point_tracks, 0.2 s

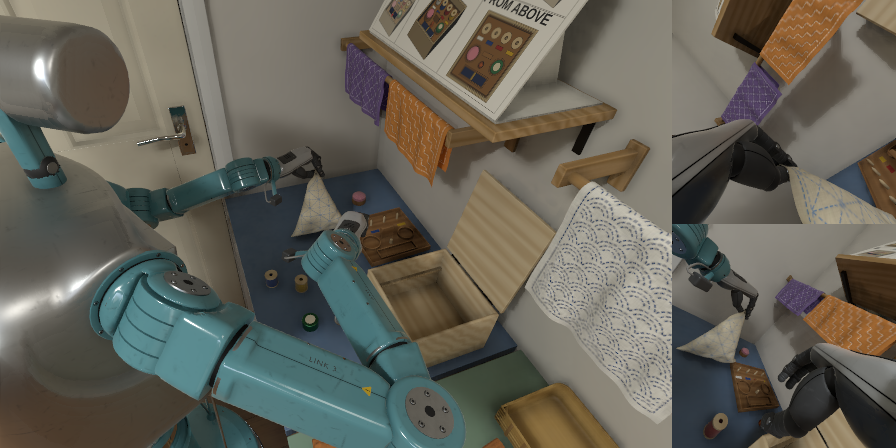R 37 44 859, 14 43 89, 34 -87 37, 48, tips 15 16 125, 22 78 126, 4 78 125. L -47 -135 1074, 51 28 81, -59 80 9, 0, tips 13 -46 123, 22 -50 126, 4 -49 126. Base. Camera 807, 2 -75 -67
0: (345.6, 218.7, 0.752)
1: (347.0, 257.5, 0.847)
2: (357.1, 229.5, 0.872)
3: (0.015, 0.016, 0.125)
4: (0.022, 0.078, 0.126)
5: (0.004, 0.078, 0.125)
10: (290.7, 153.8, 0.977)
11: (315.3, 175.7, 1.075)
12: (319.7, 169.6, 1.073)
13: (0.013, -0.046, 0.123)
14: (0.022, -0.050, 0.126)
15: (0.004, -0.049, 0.126)
base: (0.000, 0.000, 0.000)

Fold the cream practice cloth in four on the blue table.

0: (345.6, 218.7, 0.752)
1: (347.0, 257.4, 0.847)
2: (357.1, 229.6, 0.872)
5: (0.004, 0.079, 0.125)
10: (290.7, 153.8, 0.976)
11: (315.3, 175.6, 1.075)
12: (319.7, 169.6, 1.073)
13: (0.020, -0.080, 0.103)
14: (0.018, -0.024, 0.111)
15: (0.005, -0.035, 0.117)
